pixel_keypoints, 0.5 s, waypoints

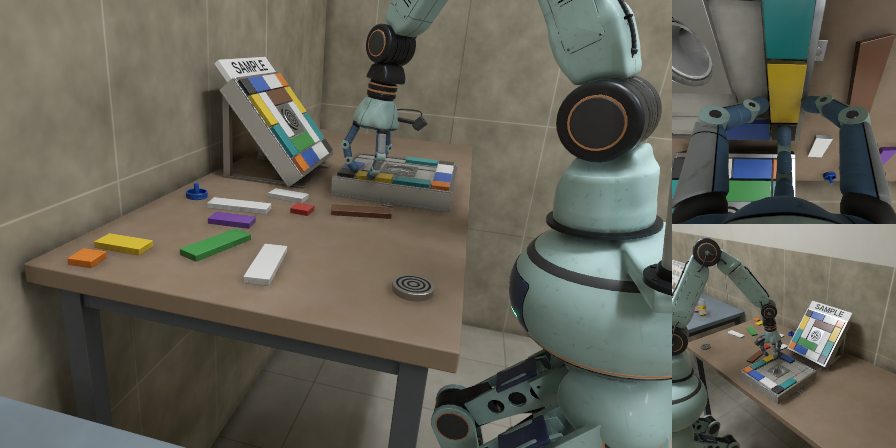R 66 -120 1069, -16 91 37, -68 17 -71, 41, tips 0 -29 147, 26 16 147, -22 13 146. Base. Camera 328, 6 -93 -36

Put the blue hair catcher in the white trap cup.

R537326498539409499519413495t500497500i500499500m495502501 B500500500
